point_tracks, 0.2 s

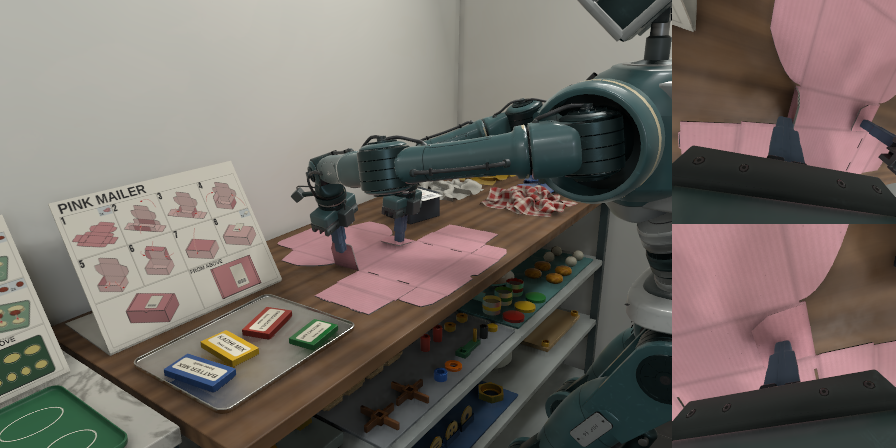R 166 33 1563, -3 92 40, 66 -28 70, 0. L 11 52 1385, 16 81 57, 61 -54 59, 0. Base. Camera 1340, -4 -95 -32
0: (402.0, 192.6, 1.516)
1: (396.3, 236.8, 1.556)
2: (400.8, 234.6, 1.570)
10: (331.3, 202.6, 1.316)
11: (342.2, 243.0, 1.391)
12: (337.0, 247.8, 1.379)
base: (0.000, 0.000, 0.000)

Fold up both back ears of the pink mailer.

0: (402.0, 194.8, 1.516)
1: (396.0, 239.1, 1.555)
2: (400.8, 236.8, 1.570)
10: (340.5, 199.4, 1.339)
11: (350.0, 240.3, 1.411)
12: (344.7, 245.0, 1.399)
